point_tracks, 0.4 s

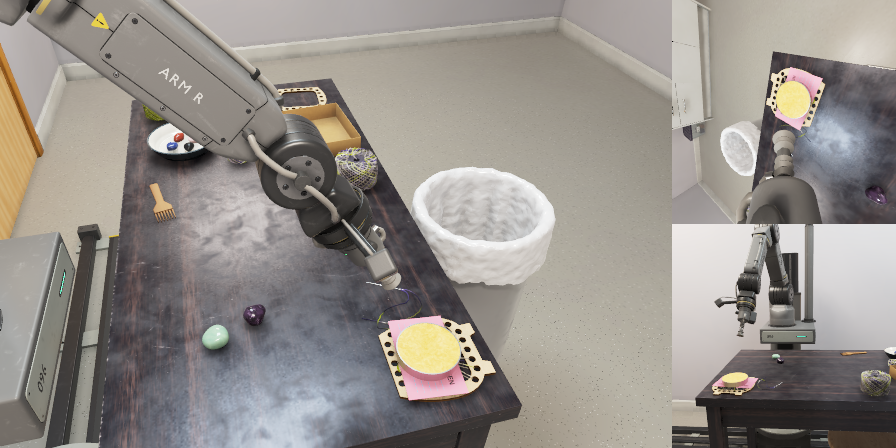R 64 66 625, 53 64 56, -66 72 -20, 40. Base. Camera 596, -1 -78 -63
0: (335.8, 213.1, 0.557)
1: (407.1, 261.1, 0.631)
2: (373.7, 299.7, 0.619)
base: (0.000, 0.000, 0.000)

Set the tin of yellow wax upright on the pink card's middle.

done
